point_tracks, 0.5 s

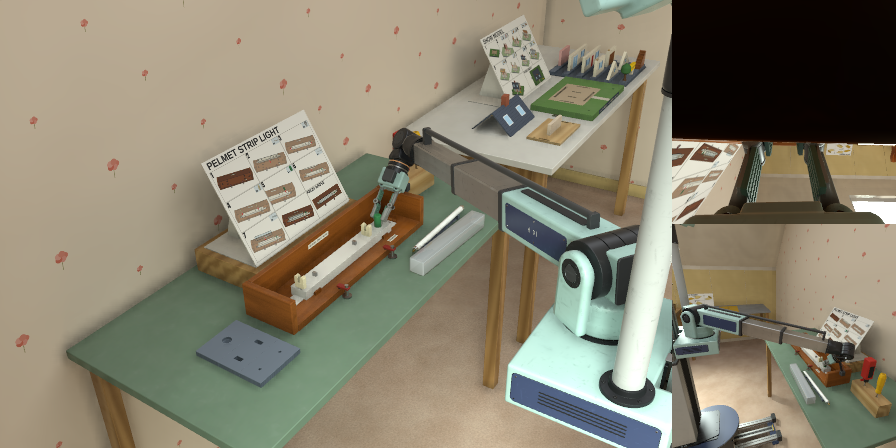R 126 -27 2082, -37 92 -13, 85 28 -46, 20. Base. Camera 1107, -5 -86 -50
0: (393.8, 175.6, 2.098)
1: (372.8, 211.8, 2.092)
2: (384.9, 215.6, 2.073)
base: (0.000, 0.000, 0.000)

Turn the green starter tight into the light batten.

0: (393.8, 178.7, 2.103)
1: (375.9, 215.8, 2.092)
2: (382.0, 217.6, 2.083)
